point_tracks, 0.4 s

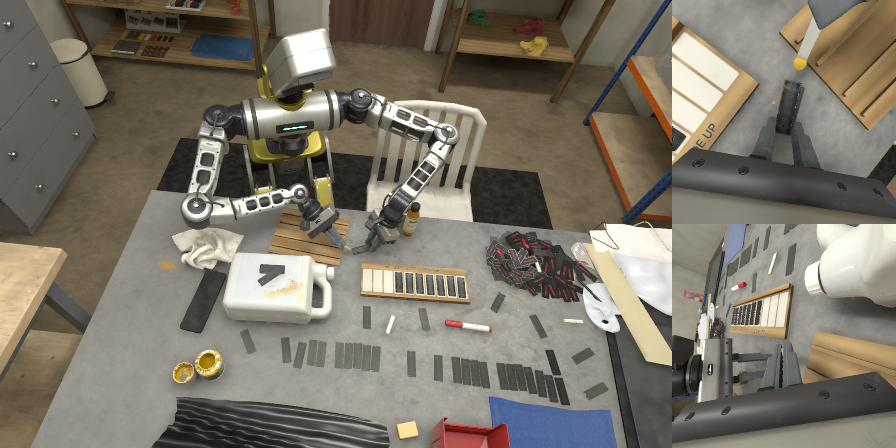R 15 61 1284, 64 73 24, -77 57 29, 1. L 116 69 1354, -36 64 68, -36 -77 53, 23. Base. Camera 1848, 4 -59 -81
0: (315.0, 214.4, 1.255)
1: (342.5, 240.6, 1.281)
2: (337.3, 244.4, 1.287)
10: (386.3, 220.4, 1.273)
11: (367.4, 238.6, 1.365)
12: (372.7, 248.9, 1.343)
base: (0.000, 0.000, 0.000)

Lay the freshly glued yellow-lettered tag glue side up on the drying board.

0: (302.7, 203.5, 1.142)
1: (330.4, 234.3, 1.174)
2: (324.7, 238.1, 1.178)
10: (389.5, 220.2, 1.244)
11: (371.5, 242.9, 1.329)
12: (377.8, 250.0, 1.314)
